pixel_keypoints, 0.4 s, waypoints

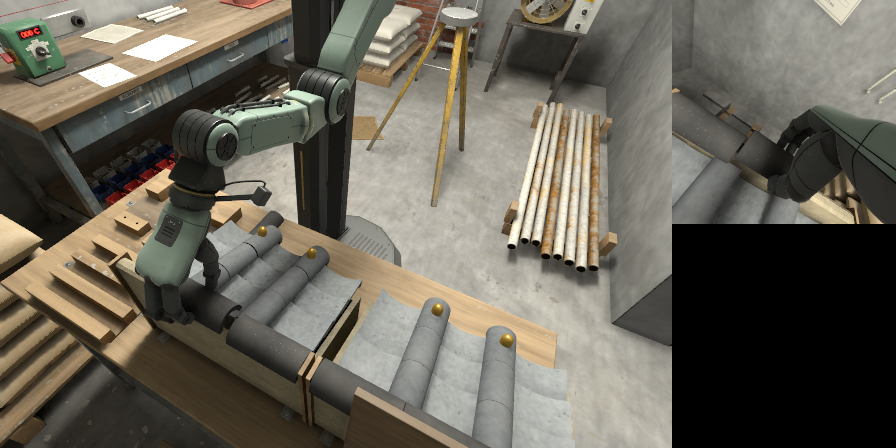R -232 122 587, -3 70 72, -47 62 -62, 46, tips 19 23 149, 31 88 150, 9 88 149, -14 51 68. Base. Camera 788, 3 -69 -72

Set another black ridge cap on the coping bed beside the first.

R344554534374602521353636538t501521496i499489498m500490497r500500500 B500500500
